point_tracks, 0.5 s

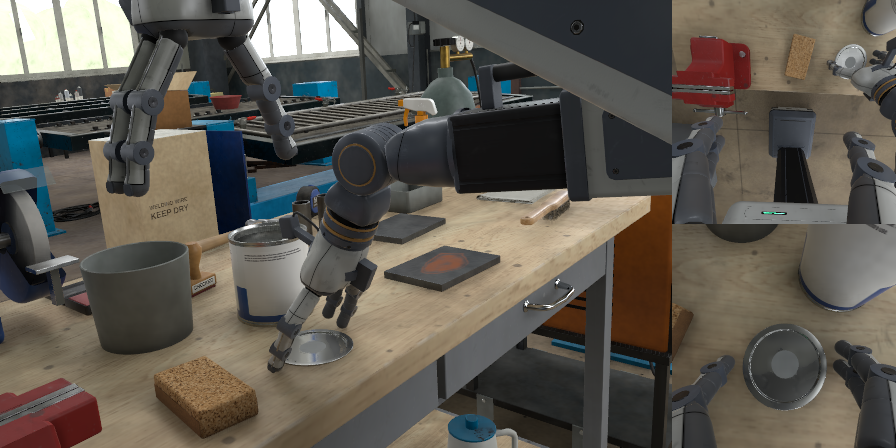R -32 133 770, -29 82 50, 53 -30 79, 109, tips 0 -64 145, 12 63 146, -12 63 146. L -93 -52 489, 7 96 25, 67 -24 71, 126, tips 0 75 145, 12 -74 147, -12 -74 147. Camera 1237, -8 -97 -25
0: (337.0, 254.6, 0.710)
1: (276.0, 358.8, 0.718)
2: (336.7, 311.7, 0.821)
3: (0.000, -0.064, 0.145)
4: (0.012, 0.063, 0.146)
5: (-0.012, 0.063, 0.146)
10: (192.5, -11.0, 0.458)
11: (282.0, 141.1, 0.540)
12: (127.1, 172.2, 0.437)
13: (0.000, 0.075, 0.145)
14: (0.012, -0.074, 0.147)
15: (-0.012, -0.074, 0.147)

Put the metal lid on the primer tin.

0: (336.3, 256.6, 0.709)
1: (284.1, 354.6, 0.731)
2: (330.1, 318.0, 0.809)
3: (0.000, -0.050, 0.145)
4: (0.012, 0.044, 0.146)
5: (-0.012, 0.044, 0.146)
10: (191.9, -10.8, 0.458)
11: (281.4, 141.3, 0.540)
12: (126.4, 172.4, 0.437)
